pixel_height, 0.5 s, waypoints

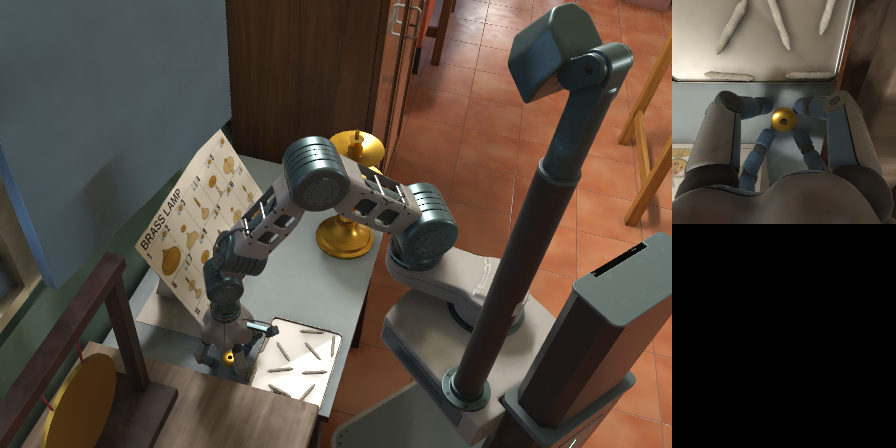R -142 1200 751, 0 100 0, -86 0 -50, 46, tips 0 -33 158, 33 0 157, 0 33 157, -33 0 157. Base. Camera 1217, 5 72 69, 100 -7 0

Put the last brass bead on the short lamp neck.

R229355016500499500486t500508500i493500500m500492500r508500500 B501500500
